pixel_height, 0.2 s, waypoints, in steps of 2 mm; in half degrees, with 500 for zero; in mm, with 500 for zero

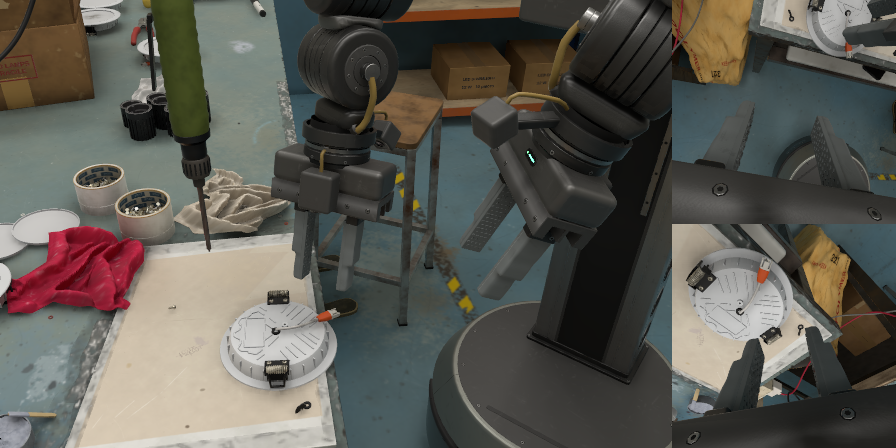R -13 426 527, -11 96 -25, 91 0 -41, 37. L 129 356 454, -40 92 5, -11 -10 99, 50. Camera 1327, 0 57 82, 100 0 0

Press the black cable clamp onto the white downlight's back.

R301355426491539506477 L449296458488528544458
